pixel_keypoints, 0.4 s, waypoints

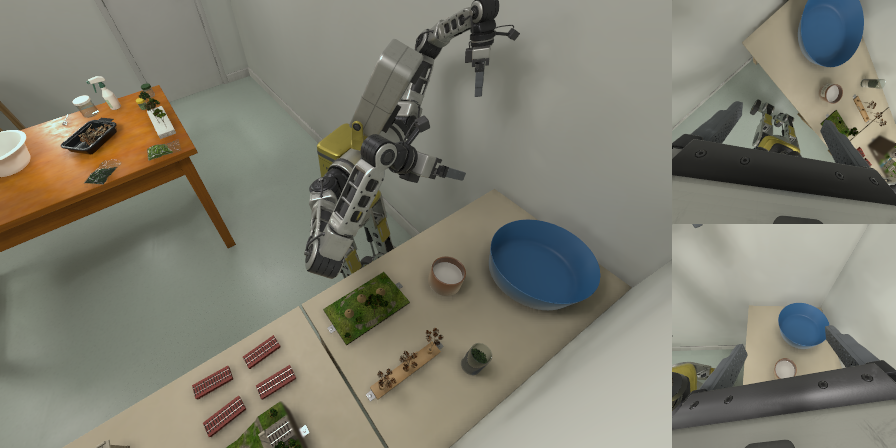R 259 -136 807, 81 8 58, 51 39 -77, 110. L 457 -438 1037, 19 79 58, -35 61 -71, 110. Base. Camera 1095, -7 -62 -78

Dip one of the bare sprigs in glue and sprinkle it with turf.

R570403500 L644232500640304500642285500 B513499415
